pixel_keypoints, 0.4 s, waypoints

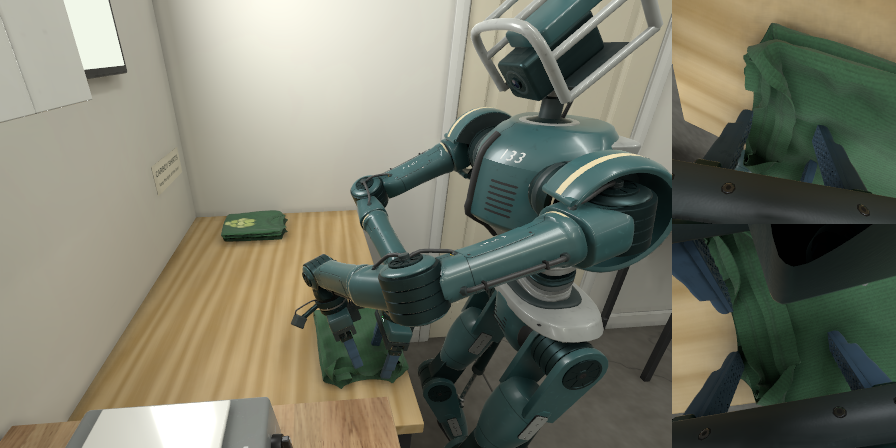R 103 300 830, -21 88 42, -13 -45 89, 85. L 40 290 820, 36 91 23, -14 -19 97, 61. Base. Camera 1458, -2 -90 -44

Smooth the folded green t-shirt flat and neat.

R558634502549722504539673497 L498625500
